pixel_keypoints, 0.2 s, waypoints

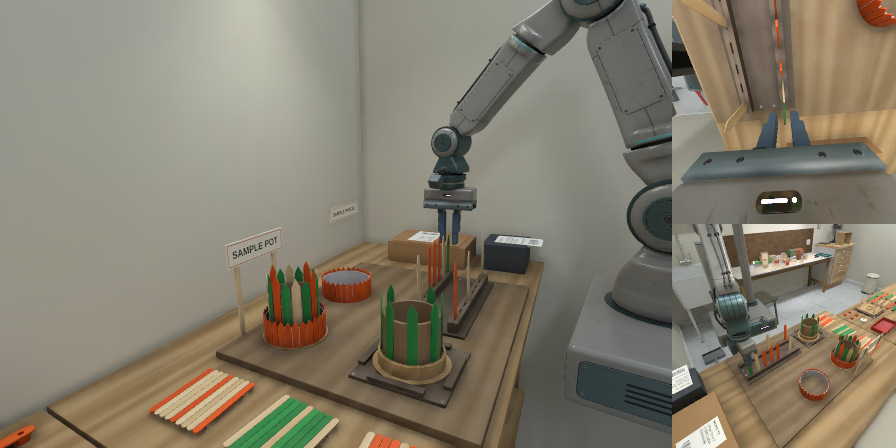R 268 35 918, 4 98 21, -85 -8 51, 18. Camera 363, -4 -98 -21

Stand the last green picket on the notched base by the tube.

R612445499615521504607520494
